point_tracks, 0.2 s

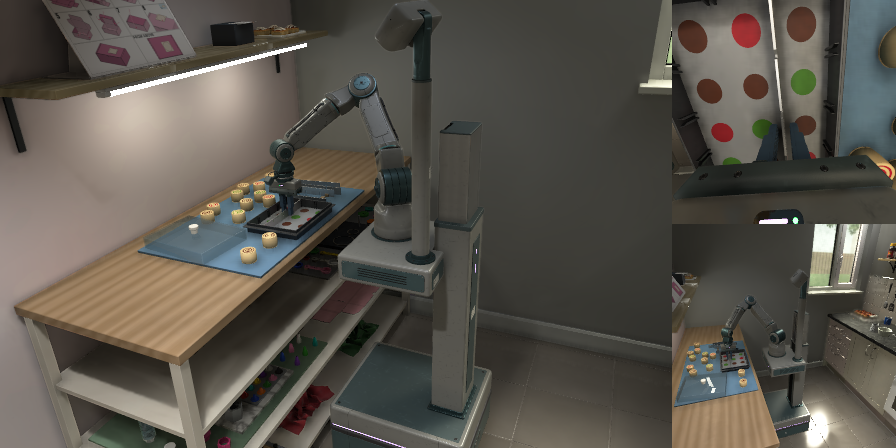R -173 -46 1982, 5 91 40, -89 -14 43, 16. Base. Camera 781, -6 -91 -40
0: (283.6, 178.6, 1.934)
1: (291.0, 210.9, 1.975)
2: (282.4, 209.6, 1.990)
base: (0.000, 0.000, 0.000)

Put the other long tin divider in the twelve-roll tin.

0: (283.5, 177.1, 1.932)
1: (290.9, 209.5, 1.973)
2: (282.2, 208.3, 1.988)
